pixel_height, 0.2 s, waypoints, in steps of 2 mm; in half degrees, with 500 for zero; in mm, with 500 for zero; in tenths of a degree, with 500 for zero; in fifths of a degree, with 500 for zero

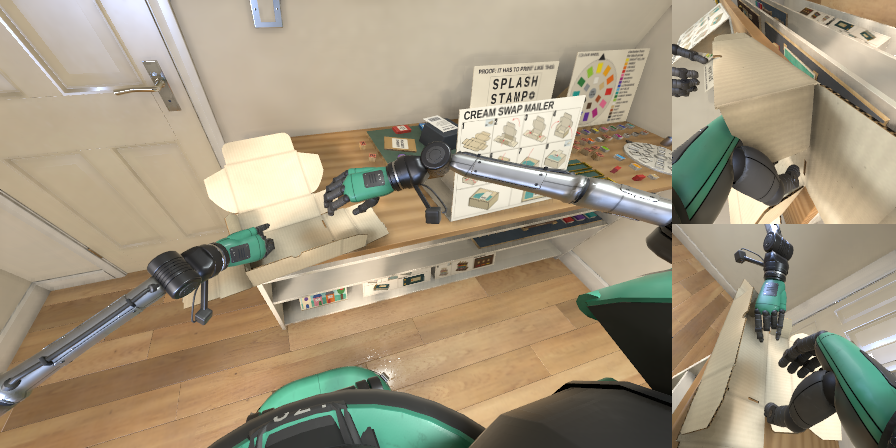R 30 392 362, -34 91 25, -93 -29 -22, 49, tips 16 15 124, 21 79 125, 4 79 126, -12 79 122, -28 81 109. L -204 489 333, -24 61 75, -97 -9 -24, 14, tips 19 -31 120, 17 -87 125, 6 -33 87, -9 -30 82, -28 -88 109. Base. Head -14 45. Camera 1309, 2 77 63, 100 -3 0

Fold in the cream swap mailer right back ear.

R336213451520506498501t500501500i500501500m500500499r500500500l500499500 L253244404500501502503t500500500i505494500m500500500r500500500l500500500 B500500500 E500500
